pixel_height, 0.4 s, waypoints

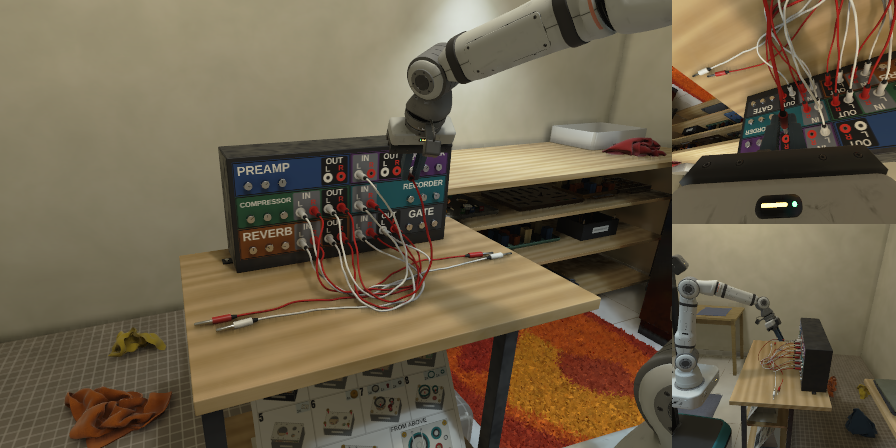R 145 203 826, -5 84 54, -100 0 -9, 11. Base. Camera 422, 0 35 94, 100 1 0

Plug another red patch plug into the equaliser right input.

R386175202501468501489 B500500500
